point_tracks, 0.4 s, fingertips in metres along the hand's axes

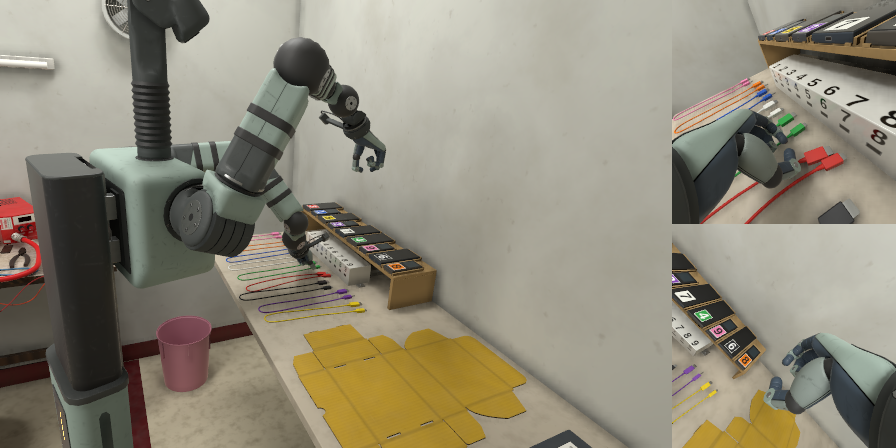R 77 -128 1107, -10 92 37, 86 -11 50, 12, tips 14 22 90, 14 56 91, 5 37 62, -9 34 55. L -76 142 1448, 40 79 47, 37 33 -87, 3, tips 15 -28 91, 15 -51 92, 6 -37 61, -8 -34 54. Base. Camera 647, 8 -94 -33
0: (371.6, 124.2, 1.063)
1: (360.3, 172.5, 1.099)
2: (370.7, 171.8, 1.115)
3 thumb: (0.014, 0.022, 0.090)
4 index: (0.014, 0.056, 0.091)
5 middle: (0.005, 0.037, 0.062)
6 ring: (-0.009, 0.034, 0.055)
10: (295.7, 237.9, 1.392)
11: (313.0, 267.5, 1.438)
12: (310.7, 264.6, 1.458)
13 thumb: (0.015, -0.028, 0.091)
14 index: (0.015, -0.051, 0.092)
15 middle: (0.006, -0.037, 0.061)
16 ring: (-0.008, -0.034, 0.054)
base: (0.000, 0.000, 0.000)

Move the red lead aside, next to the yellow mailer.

0: (371.6, 124.2, 1.062)
1: (360.5, 172.5, 1.099)
2: (370.6, 171.8, 1.115)
3 thumb: (0.015, 0.023, 0.090)
5 middle: (0.005, 0.037, 0.063)
10: (297.3, 244.1, 1.396)
11: (314.8, 273.8, 1.439)
12: (312.1, 270.0, 1.464)
13 thumb: (0.015, -0.024, 0.091)
14 index: (0.014, -0.055, 0.091)
15 middle: (0.006, -0.037, 0.062)
16 ring: (-0.008, -0.034, 0.055)
